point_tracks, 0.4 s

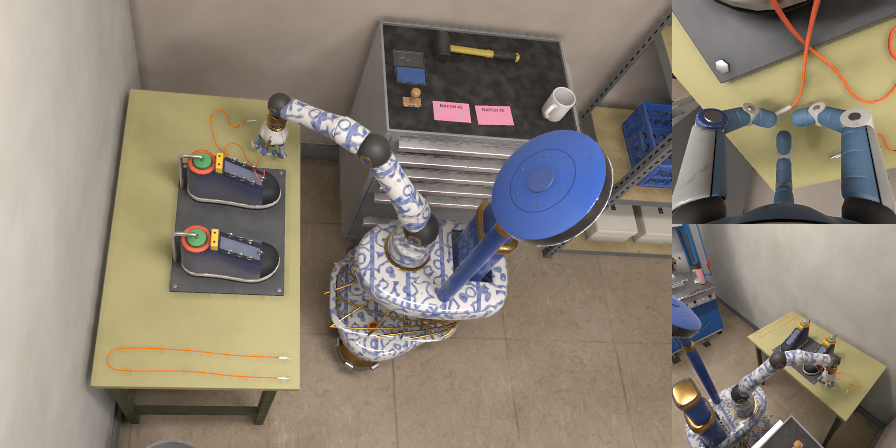R -217 -246 2255, -20 43 88, -65 -73 21, 20, tips 0 -18 132, 16 9 133, -16 9 132. Base. Camera 1962, 17 -43 -89
0: (273.7, 128.6, 2.149)
1: (273.2, 153.0, 2.250)
2: (265.6, 144.5, 2.259)
3: (0.000, -0.018, 0.132)
4: (0.016, 0.009, 0.133)
5: (-0.016, 0.009, 0.132)
base: (0.000, 0.000, 0.000)

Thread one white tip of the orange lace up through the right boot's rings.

0: (273.5, 128.5, 2.148)
1: (273.9, 150.1, 2.255)
2: (262.2, 147.4, 2.249)
3: (0.000, -0.017, 0.132)
4: (0.016, 0.009, 0.132)
